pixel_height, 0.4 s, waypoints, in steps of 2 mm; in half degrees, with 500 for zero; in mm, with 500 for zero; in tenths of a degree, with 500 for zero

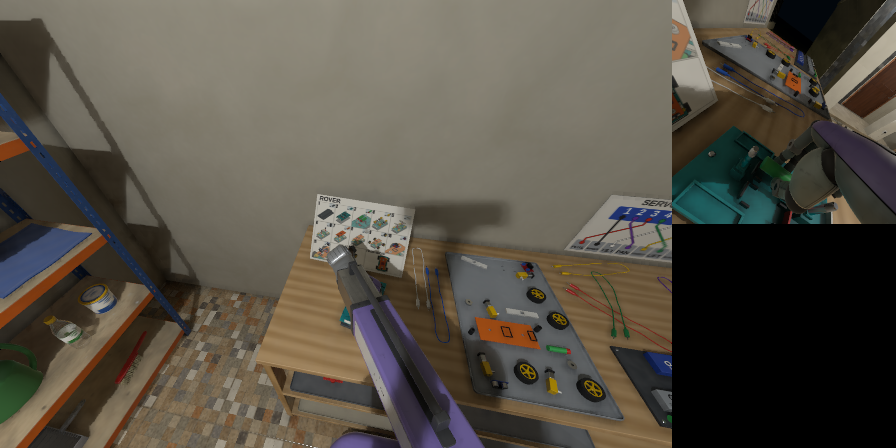R 127 806 525, 3 100 8, 92 0 -38, 12, tips 14 34 122, 24 61 123, 5 61 123, -8 29 64, -17 31 56. Base. Camera 1680, 0 65 76, 100 0 0

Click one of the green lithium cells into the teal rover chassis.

R369296432500500500488t501520492i498491498m501488495r500500499l501500501 B500500500
